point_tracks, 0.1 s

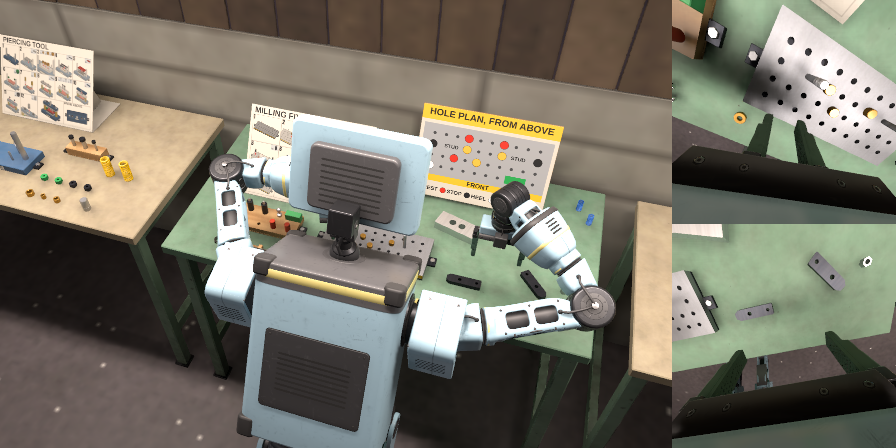R 426 84 1662, 3 69 72, 95 21 -24, 110. L 13 32 1856, 4 68 73, 100 3 -8, 31. Base. Camera 1468, -4 -68 -73
0: (503.1, 223.4, 1.575)
1: (471.0, 249.3, 1.677)
2: (520.5, 260.2, 1.646)
10: (338.0, 205.4, 1.768)
11: (348.0, 234.0, 1.854)
12: (330.8, 233.6, 1.857)
base: (0.000, 0.000, 0.000)

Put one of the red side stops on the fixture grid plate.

0: (503.1, 223.3, 1.575)
1: (471.1, 249.2, 1.677)
2: (520.6, 260.0, 1.646)
10: (318.2, 200.8, 1.774)
11: (328.9, 229.7, 1.860)
12: (311.9, 229.2, 1.864)
